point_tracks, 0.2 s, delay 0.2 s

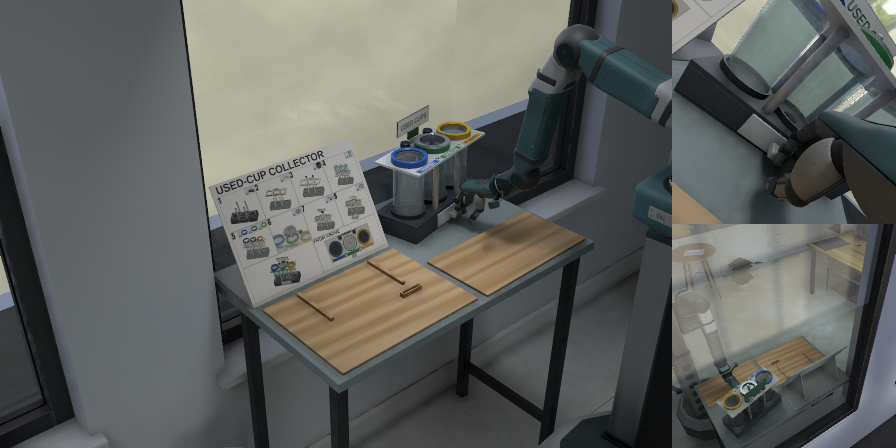R 351 -26 2110, -14 74 66, -65 -57 50, 17, tips 15 31 124, 21 62 125, 4 63 125. Base. Camera 1077, -3 -87 -50
0: (476.8, 178.9, 2.031)
1: (470.2, 217.3, 2.100)
2: (460.2, 209.6, 2.119)
3: (0.015, 0.031, 0.124)
4: (0.021, 0.062, 0.125)
5: (0.004, 0.063, 0.125)
base: (0.000, 0.000, 0.000)

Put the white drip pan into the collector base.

0: (474.3, 178.3, 2.034)
1: (467.9, 216.8, 2.104)
2: (457.9, 209.0, 2.122)
3: (0.016, 0.031, 0.124)
4: (0.021, 0.064, 0.126)
